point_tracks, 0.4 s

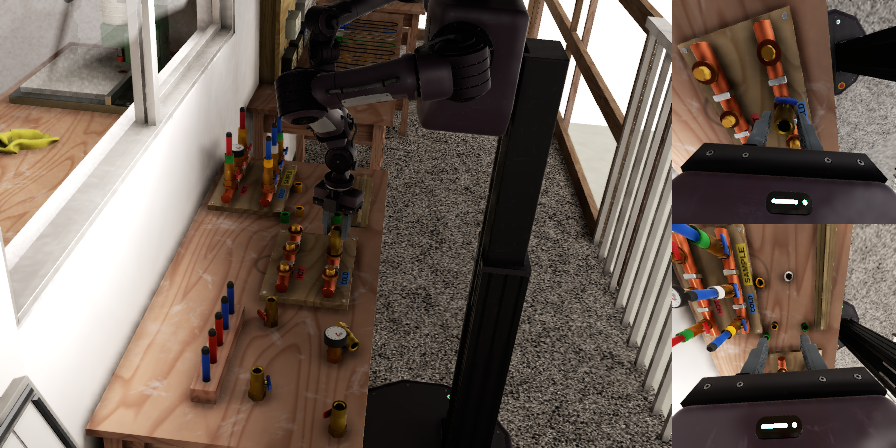R -44 -267 2080, -6 86 51, 99 10 -5, 46. L 0 19 1873, -5 86 51, 90 27 -35, 37. Base. Camera 1097, 6 -86 -51
0: (321.2, 82.1, 2.018)
1: (306.7, 123.1, 2.081)
2: (331.0, 125.5, 2.078)
10: (337.6, 187.6, 1.812)
11: (345.5, 234.2, 1.863)
12: (324.3, 227.8, 1.883)
base: (0.000, 0.000, 0.000)

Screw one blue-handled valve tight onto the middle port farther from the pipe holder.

0: (321.3, 82.2, 2.018)
1: (306.8, 123.1, 2.082)
2: (331.1, 125.5, 2.078)
10: (337.6, 187.8, 1.812)
11: (345.3, 229.0, 1.885)
12: (324.0, 233.2, 1.862)
